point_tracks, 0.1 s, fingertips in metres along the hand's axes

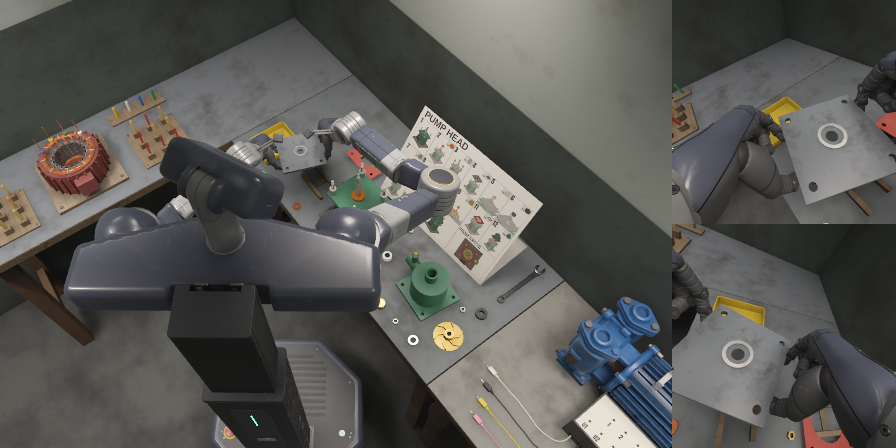R -37 -225 1700, -16 54 82, -23 -83 50, 32, tips 13 14 124, 15 78 125, 6 43 75, -10 40 66, -21 39 59. L -170 -193 1688, 44 35 83, 28 82 -50, 31, tips 13 -15 124, 16 -78 125, 6 -44 74, -10 -40 66, -21 -39 60. Base. Camera 1466, -3 -52 -86
0: (328.6, 118.3, 1.601)
1: (324.3, 153.3, 1.687)
2: (320.5, 139.9, 1.713)
3 thumb: (0.013, 0.014, 0.124)
4 index: (0.015, 0.078, 0.125)
5 middle: (0.006, 0.043, 0.075)
6 ring: (-0.010, 0.040, 0.066)
7 little: (-0.021, 0.039, 0.059)
10: (253.7, 137.5, 1.589)
11: (278.7, 163.6, 1.675)
12: (274.7, 150.3, 1.701)
13 thumb: (0.013, -0.015, 0.124)
14 index: (0.016, -0.078, 0.125)
15 middle: (0.006, -0.044, 0.074)
16 ring: (-0.010, -0.040, 0.066)
17 little: (-0.021, -0.039, 0.060)
base: (0.000, 0.000, 0.000)

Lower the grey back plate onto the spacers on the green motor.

0: (317.6, 113.0, 1.572)
1: (312.0, 148.7, 1.658)
2: (309.6, 134.0, 1.685)
3 thumb: (0.030, 0.012, 0.124)
4 index: (0.020, 0.079, 0.125)
6 ring: (-0.010, 0.040, 0.065)
10: (249.2, 125.3, 1.571)
11: (275.1, 154.8, 1.651)
12: (272.9, 139.1, 1.680)
13 thumb: (0.033, -0.010, 0.123)
14 index: (0.019, -0.083, 0.126)
